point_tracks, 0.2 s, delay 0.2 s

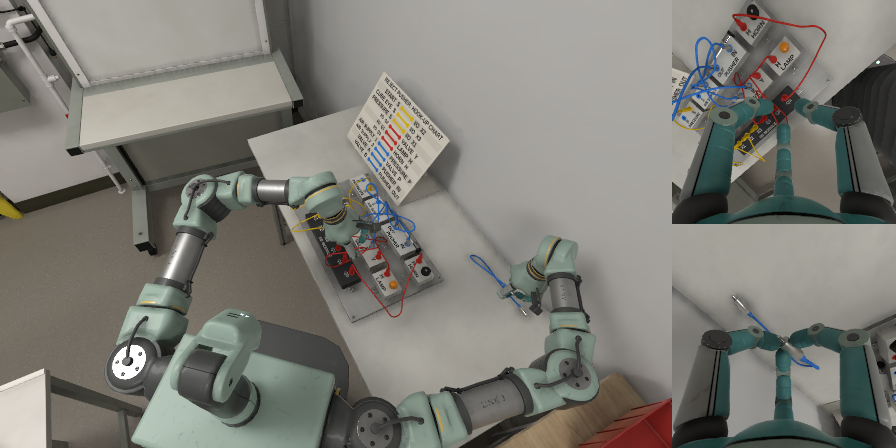R 497 195 1024, -3 53 85, -78 -54 32, 11, tips 0 -13 131, 15 8 132, -10 5 130. L 48 56 939, 34 51 79, 14 80 -58, 29, tips 0 23 147, 20 -11 146, -19 -12 147. Base. Camera 1044, 0 -57 -82
0: (531.2, 274.7, 0.922)
1: (515.7, 295.4, 1.019)
2: (505.5, 288.8, 1.029)
3: (0.000, -0.013, 0.131)
4: (0.015, 0.008, 0.132)
5: (-0.010, 0.005, 0.130)
10: (338.4, 220.4, 0.844)
11: (355.3, 252.5, 0.925)
12: (352.1, 236.6, 0.953)
13: (0.000, 0.023, 0.147)
14: (0.020, -0.011, 0.146)
15: (-0.019, -0.012, 0.147)
base: (0.000, 0.000, 0.000)

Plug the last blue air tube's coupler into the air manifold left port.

0: (514.8, 256.9, 0.907)
1: (494.5, 272.1, 1.016)
2: (487.6, 270.1, 1.016)
3: (0.000, -0.009, 0.128)
4: (0.004, 0.000, 0.124)
5: (-0.003, 0.007, 0.128)
10: (346.1, 223.8, 0.871)
11: (380.2, 247.9, 0.928)
12: (380.8, 230.2, 0.949)
14: (0.020, -0.012, 0.146)
